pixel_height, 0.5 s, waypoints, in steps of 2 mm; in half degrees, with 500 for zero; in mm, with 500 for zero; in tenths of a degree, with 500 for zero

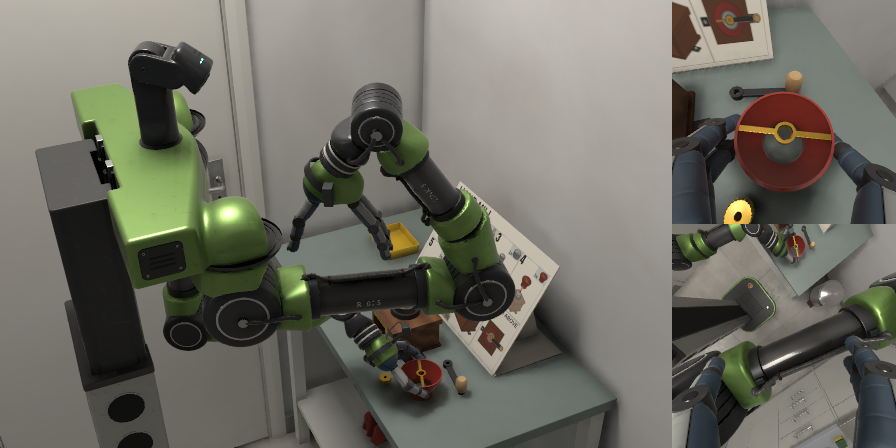R -20 719 1066, 5 100 3, 98 -4 -18, 126, tips 0 -75 146, 12 74 147, -12 74 147. L 139 1276 1361, 71 71 4, 5 0 -100, 81, tips 0 50 145, 12 -52 146, -12 -43 147. Base. Camera 2103, -2 54 84, 100 4 0

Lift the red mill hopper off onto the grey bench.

R338244692 L418376412500500500503t500502500i500498500m500498500 B500500500
